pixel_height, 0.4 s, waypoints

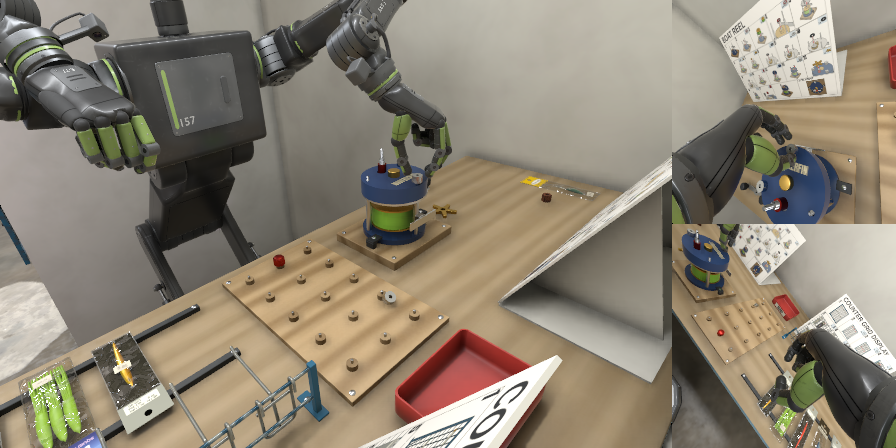R -279 174 468, 0 100 0, 92 0 -40, 13, tips 18 27 106, 18 67 108, 6 43 74, -10 40 66, -22 39 60. L 124 249 617, 0 100 -1, -98 0 17, 20, tips 15 -29 125, 23 -64 126, 6 -64 125, -10 -41 64, -21 -39 59. Base. Camera 408, -3 49 87, 100 7 0

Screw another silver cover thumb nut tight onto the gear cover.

R129174233501499501501t500499500i500501500m500500500r500500500l500500499 L417171152500393500499t499500500i500501500m500500500r500500500l500500500 B500500500
